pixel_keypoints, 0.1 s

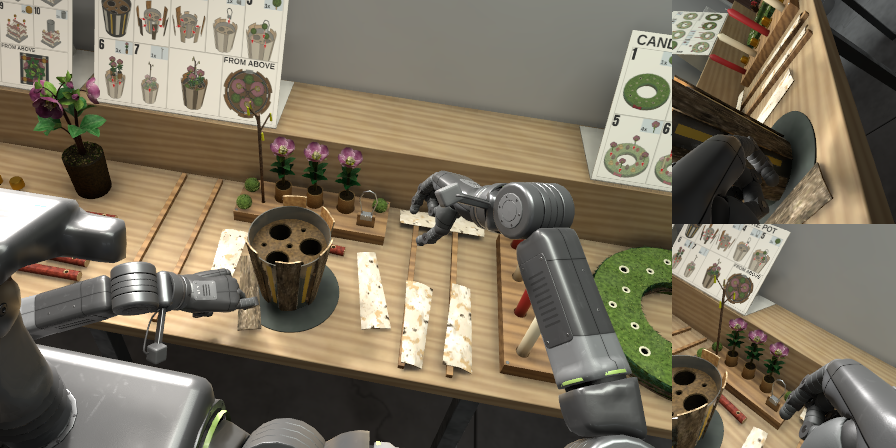R 129 -2 864, -43 53 73, -10 -83 55, 26, tips 15 18 124, 15 76 125, 6 43 74, -10 40 66, -21 39 60. L -203 162 1051, 2 34 94, -98 17 -4, 34, tips 15 -13 110, 15 -81 111, 6 -43 74, -10 -40 66, -22 -39 59. Base. Camera 1796, 6 -68 -73

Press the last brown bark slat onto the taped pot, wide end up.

R628429500585517499579477501t500500500i500500500m500500500r500500499l500500500 L391626494385638497416632499t500499500i500500500m500500499r500500500l500500500 B500500500
